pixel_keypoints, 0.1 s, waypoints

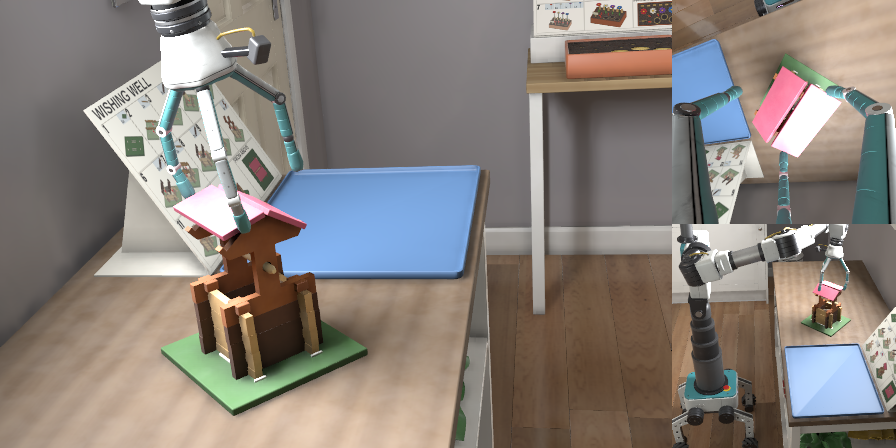R -109 -38 1074, 24 84 48, -79 46 -41, 140, tips 0 -76 200, 67 38 199, -66 37 199. Base. Camera 1383, -10 -92 -38

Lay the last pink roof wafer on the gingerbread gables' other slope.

R381321507461420503359501509t500500500i491498501m509499502 B500500500
